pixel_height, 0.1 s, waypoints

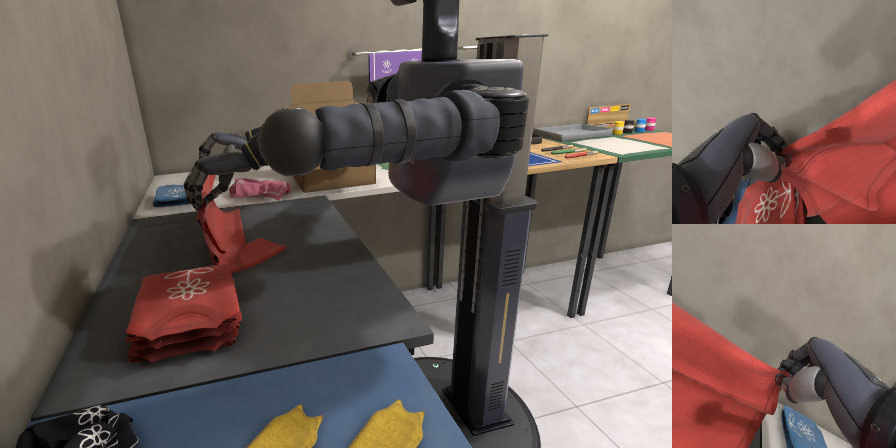R -393 289 1223, -69 70 -18, -68 -71 -18, 0, tips 19 48 121, 20 61 127, 4 51 123, -13 50 122, -28 52 109. L -299 284 859, -46 88 -13, 85 48 23, 0, tips 15 -44 122, 17 -59 125, 3 -57 125, -13 -52 121, -28 -54 109. Base. Camera 457, -2 38 93, 100 5 0

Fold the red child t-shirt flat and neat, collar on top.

R198160181499500504500t502529481i499472487m501493497r500501500l500500500 L190196186499501503500t506468481i502523490m502511494r500500500l500500500 B500500500
